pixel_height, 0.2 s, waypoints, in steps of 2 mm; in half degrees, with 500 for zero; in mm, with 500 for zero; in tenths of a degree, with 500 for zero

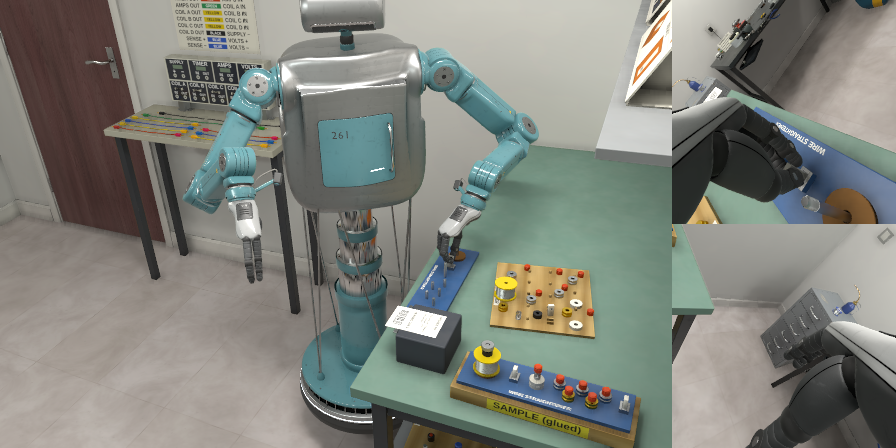R -231 757 1185, 0 100 0, 12 0 -99, 96, tips 15 -12 123, 21 106 124, 4 106 125. L 229 911 1393, -4 100 -3, 74 5 67, 1, tips 15 -38 124, 24 -54 125, 6 -55 125. Base. Camera 1778, -4 49 87, 100 7 0

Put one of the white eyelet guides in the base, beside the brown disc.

R255261510 L449257431500500500499t499496499i500502499m500503498 B500500500
